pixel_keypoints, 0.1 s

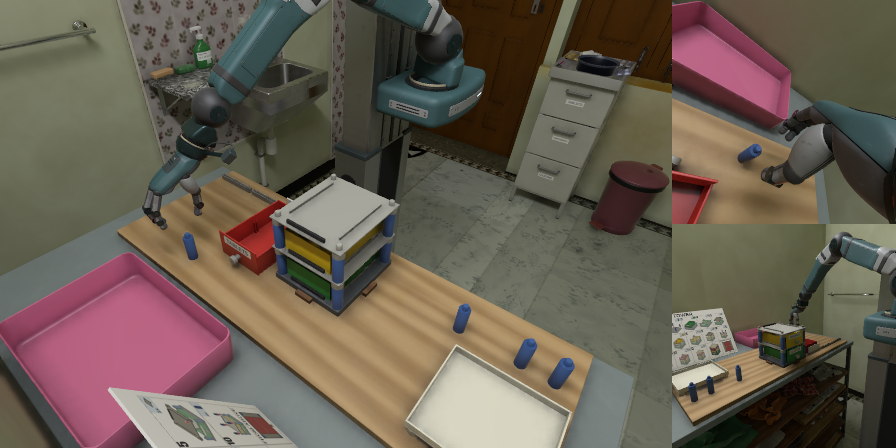R -329 -17 851, -1 77 63, -84 34 -43, 57, tips 15 11 125, 23 84 126, 6 82 125. Base. Camera 1486, 2 -78 -63

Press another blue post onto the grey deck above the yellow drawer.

R331414506359480501331494509t500509500i500489500m500492500 B500500500
